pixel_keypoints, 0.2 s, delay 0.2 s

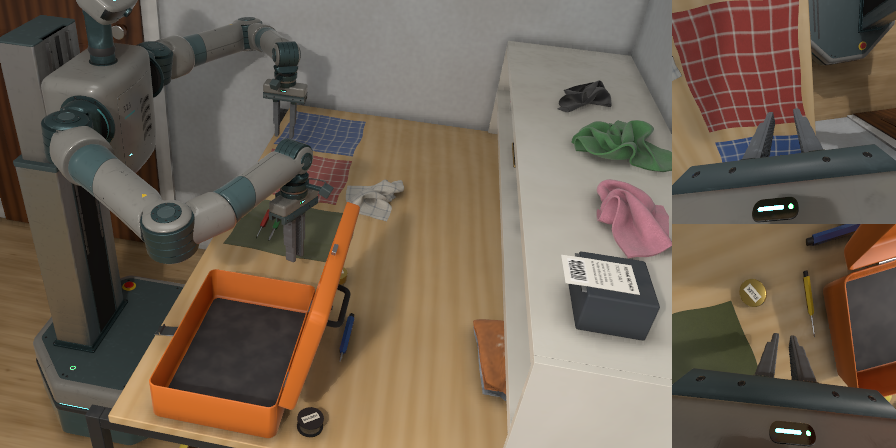R -100 71 1605, -2 86 52, -57 41 -71, 20. L -164 -290 2096, -7 82 57, -98 -15 11, 36. Base. Camera 1068, 6 -82 -57

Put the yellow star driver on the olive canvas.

R463503473467562474461575471 L449310500 B500500500
